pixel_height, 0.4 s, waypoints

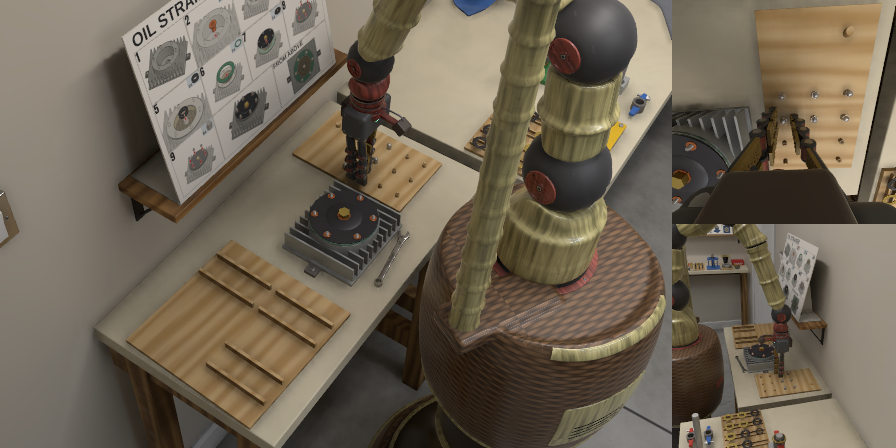R 87 1300 1232, -1 100 0, 58 0 81, 20. Camera 1329, 2 77 64, 100 -3 0

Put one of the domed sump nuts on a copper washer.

R361168030500500500480
